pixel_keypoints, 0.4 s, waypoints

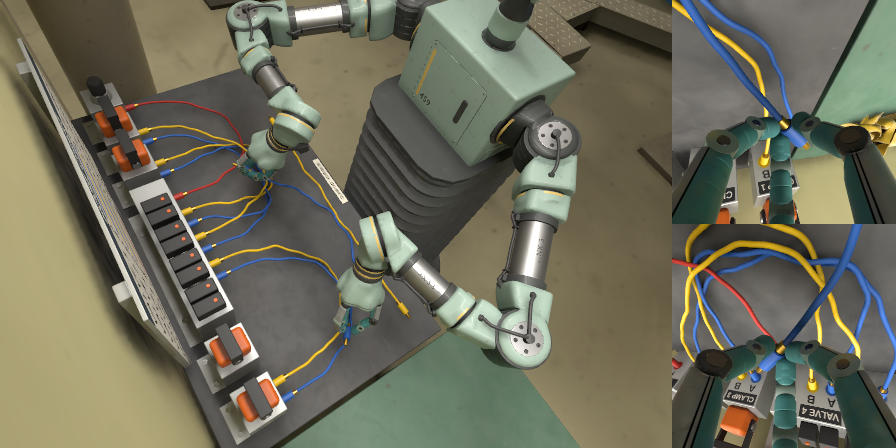R -209 -131 1010, -56 31 77, -13 88 -45, 8, tips 0 -18 150, 8 5 147, -7 6 148. L 25 210 868, -23 79 57, 95 31 -5, 9, tips 0 16 150, 9 -8 148, -7 -8 148. Base. Camera 962, 15 -47 -87

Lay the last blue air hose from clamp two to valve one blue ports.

R440472441419506439420518443t500510496i497493497m502493498 L497607490479659501472650503t500490496i498505498m502507498 B500500500
